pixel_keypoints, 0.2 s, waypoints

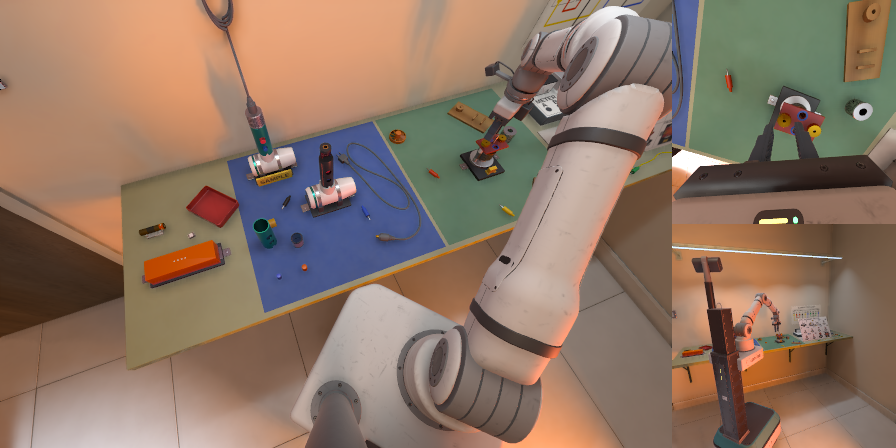R 443 -259 803, 0 46 89, 69 -64 33, 29. Base. Head 28 63. Camera 739, 0 -45 -89

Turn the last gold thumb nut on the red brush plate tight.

R678310504654373500654354507 B500500500
